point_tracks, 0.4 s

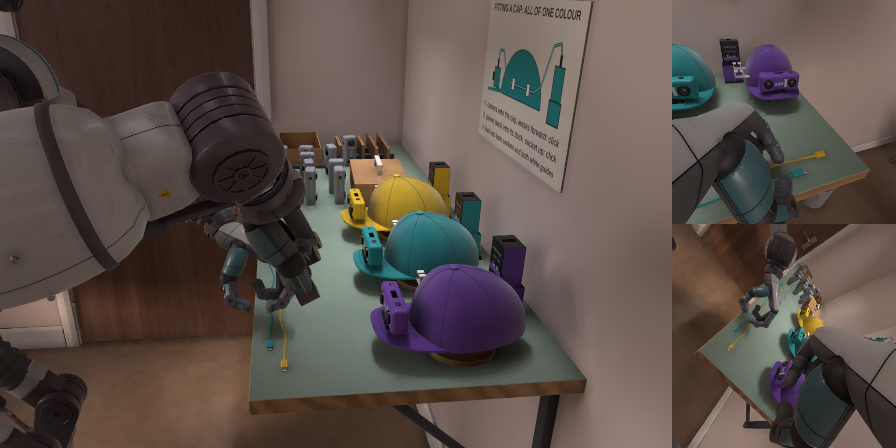R -28 72 671, 43 81 39, -10 -39 92, 10, tips 24 37 133, 26 80 135, 9 55 93. L -134 155 993, 2 98 -21, -100 1 -3, 10, tips 24 -37 133, 26 -80 135, 8 -54 93. Base. Camera 573, 0 -92 -39
0: (262.1, 200.0, 0.624)
1: (311.8, 290.7, 0.657)
2: (310.2, 278.3, 0.685)
3: (0.024, 0.037, 0.133)
4: (0.026, 0.080, 0.135)
5: (0.009, 0.055, 0.093)
10: (258.8, 244.1, 1.018)
11: (249.4, 312.0, 0.992)
12: (266.7, 311.8, 0.993)
13: (0.024, -0.037, 0.133)
14: (0.026, -0.080, 0.135)
15: (0.008, -0.054, 0.093)
base: (0.000, 0.000, 0.000)

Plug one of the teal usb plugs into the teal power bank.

0: (261.9, 200.3, 0.625)
1: (311.6, 290.9, 0.658)
2: (310.0, 278.6, 0.685)
5: (0.008, 0.055, 0.093)
10: (259.6, 247.1, 1.015)
11: (250.6, 315.4, 0.990)
12: (268.0, 315.1, 0.991)
13: (0.024, -0.036, 0.132)
